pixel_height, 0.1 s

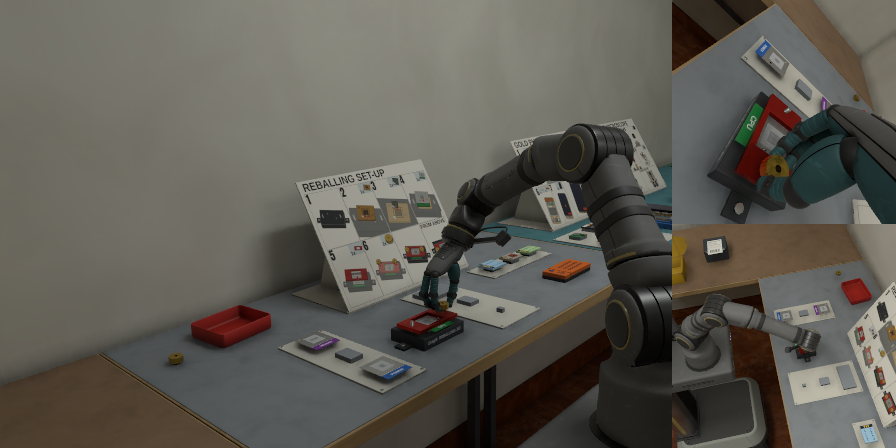R 183 434 1160, 0 100 0, -84 1 -54, 17, tips 14 24 105, 18 54 105, 3 53 105. Base. Camera 487, -1 23 97, 100 5 0

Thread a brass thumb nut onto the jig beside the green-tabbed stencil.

R441303052500575501485t500517494i499489496m501496498 B500500500
